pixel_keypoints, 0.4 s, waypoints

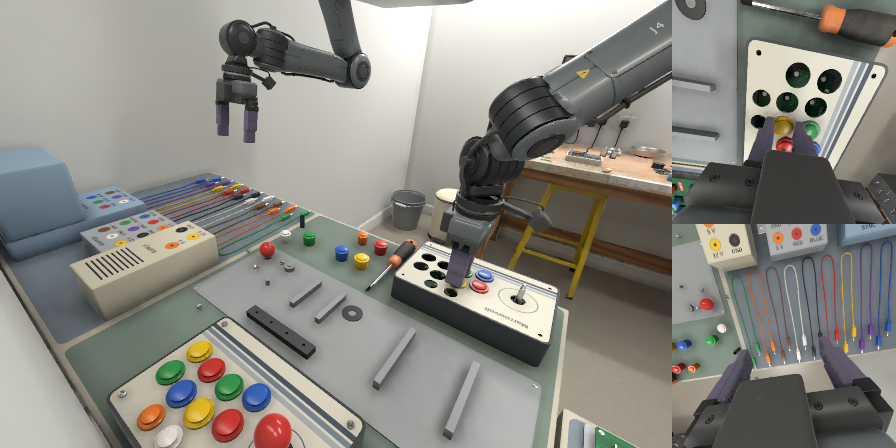R -251 -225 765, -14 93 35, -80 -31 51, 94. L 220 89 550, -4 88 48, 61 -36 71, 28. Base. Camera 400, 4 -88 -48

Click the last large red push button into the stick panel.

R401287500 L599448598592525588582542587 B500500500
